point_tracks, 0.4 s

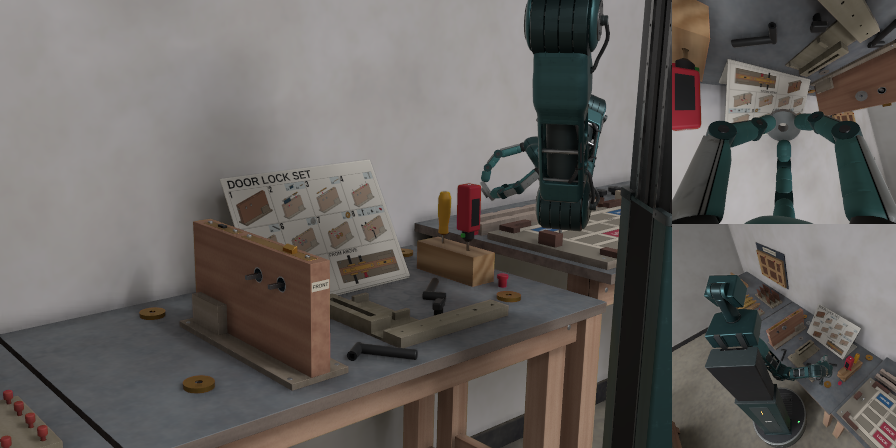R 332 -77 1775, -82 52 25, -47 -35 -81, 29, tips 0 -20 152, 20 12 152, -22 13 152. Base. Camera 592, 0 -97 -23
0: (544.1, 155.1, 1.745)
1: (497.4, 190.7, 1.794)
2: (489.9, 181.5, 1.755)
3: (0.000, -0.020, 0.152)
4: (0.020, 0.012, 0.152)
5: (-0.022, 0.013, 0.152)
base: (0.000, 0.000, 0.000)

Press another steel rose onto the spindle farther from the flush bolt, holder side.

0: (541.8, 155.0, 1.745)
1: (494.2, 189.5, 1.788)
2: (488.8, 183.1, 1.760)
3: (0.000, -0.010, 0.147)
4: (0.006, 0.004, 0.145)
5: (-0.006, 0.004, 0.145)
base: (0.075, 0.007, 0.202)
